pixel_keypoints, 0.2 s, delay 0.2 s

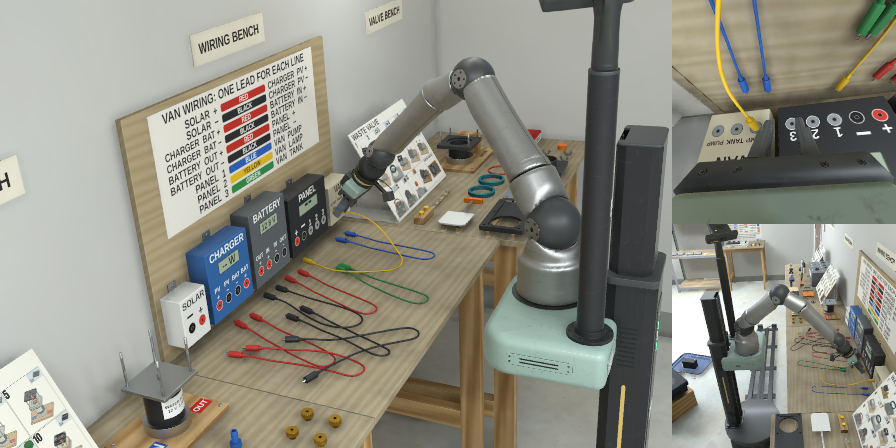R 14 -39 2219, -46 65 61, -50 38 -78, 30. Base. Camera 951, -8 -92 -39

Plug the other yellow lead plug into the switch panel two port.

R516455461500492464490502465 B500500500
